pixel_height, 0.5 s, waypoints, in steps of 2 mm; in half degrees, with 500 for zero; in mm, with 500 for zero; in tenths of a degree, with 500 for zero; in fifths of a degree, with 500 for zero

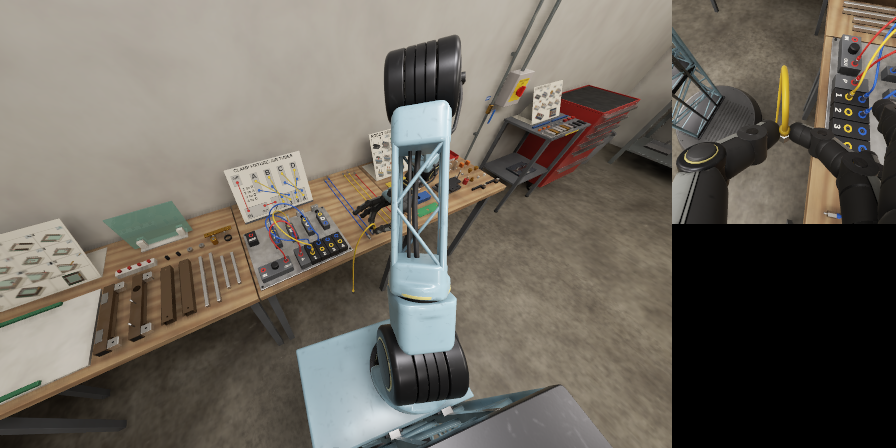R 156 672 576, -58 71 -41, -59 0 81, 6, tips 0 -15 175, 30 95 176, 0 14 177, -30 94 177. Base. Head -17 49. Camera 1835, 0 75 66, 100 0 0

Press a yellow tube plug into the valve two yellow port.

R347240528500517499494t500521490i500500500m500465481r500500500 B500500500 E501500
